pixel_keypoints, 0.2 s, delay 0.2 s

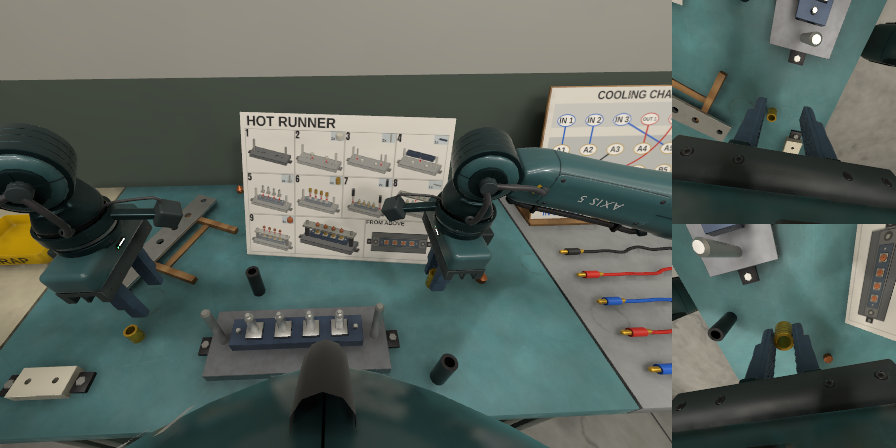R 158 83 449, 0 70 71, -4 -71 70, 21. L -267 97 395, 1 70 72, 5 71 -70, 40. Base. Camera 507, 0 -70 -71

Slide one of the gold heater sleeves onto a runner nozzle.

R559492367548590409546571380 L215545597261648578282594572 B500500500
